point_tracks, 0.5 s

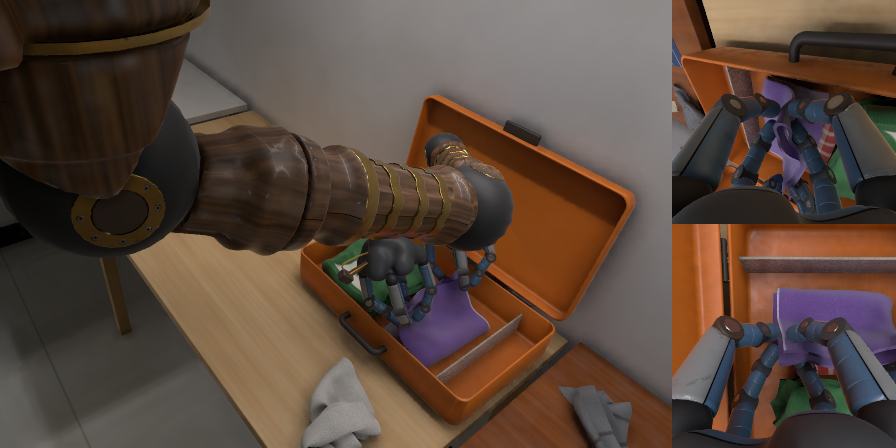R 274 123 1125, 19 95 25, -97 15 18, 22, tips 0 -21 177, 19 -1 176, -1 20 177, -19 -1 177. L 140 181 1033, 29 91 30, -95 22 22, 21, tips 0 21 177, 20 0 177, 1 -19 177, -19 0 177. Base. Camera 850, 8 -79 -61
0: (454.2, 227.6, 1.095)
1: (471.6, 278.8, 1.121)
2: (452.0, 281.4, 1.128)
3: (0.000, -0.021, 0.177)
4: (0.019, -0.001, 0.176)
5: (-0.001, 0.020, 0.177)
6: (-0.019, -0.001, 0.177)
10: (390.3, 260.7, 0.996)
11: (395.7, 316.1, 1.037)
12: (415.7, 312.3, 1.028)
13: (0.000, 0.021, 0.177)
14: (0.020, 0.000, 0.177)
15: (0.001, -0.019, 0.177)
16: (-0.019, 0.000, 0.177)
base: (0.000, 0.000, 0.000)

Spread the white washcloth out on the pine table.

0: (446.0, 218.8, 1.104)
1: (466.9, 269.4, 1.129)
2: (440.7, 272.9, 1.139)
3: (0.000, -0.028, 0.179)
4: (0.028, 0.000, 0.179)
5: (0.000, 0.028, 0.179)
6: (-0.028, 0.000, 0.179)
10: (382.0, 250.7, 1.006)
11: (383.9, 306.7, 1.049)
12: (411.3, 301.4, 1.037)
13: (0.000, 0.028, 0.179)
14: (0.027, 0.000, 0.179)
15: (-0.001, -0.028, 0.179)
16: (-0.027, 0.000, 0.179)
